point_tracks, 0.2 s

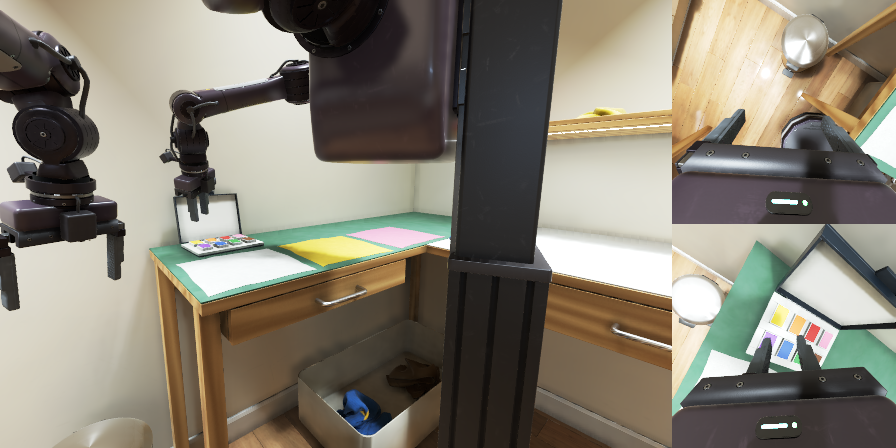R -382 -30 862, -12 86 50, 24 -46 85, 35. L -382 85 440, -16 96 25, 44 -15 89, 110. Base. Camera 1031, 0 -99 -17
0: (194.1, 172.1, 0.803)
1: (192.4, 216.8, 0.839)
2: (204.6, 208.3, 0.886)
10: (62.8, 200.6, 0.411)
11: (116.3, 269.3, 0.498)
12: (4.5, 299.4, 0.383)
base: (0.000, 0.000, 0.000)

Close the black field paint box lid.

0: (192.8, 169.4, 0.800)
1: (192.6, 213.9, 0.841)
2: (202.1, 204.4, 0.888)
10: (63.2, 200.4, 0.411)
11: (116.4, 269.2, 0.498)
12: (4.8, 299.1, 0.383)
